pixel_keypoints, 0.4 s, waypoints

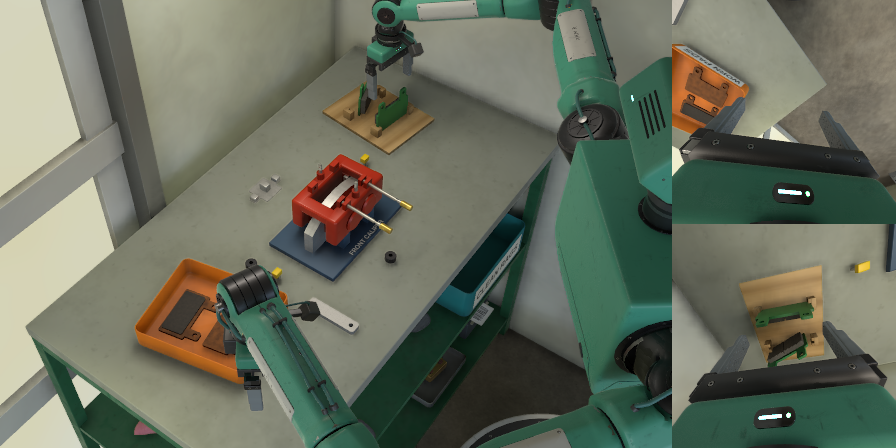R 127 -334 2024, 4 67 74, -70 55 -46, 110. L -128 242 1411, 0 67 74, 3 74 -67, 110. Base. Camera 1415, 0 -67 -74

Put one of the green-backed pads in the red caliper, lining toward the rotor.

R554247514571289514535329514 L416656500420771500423669500 B500500500
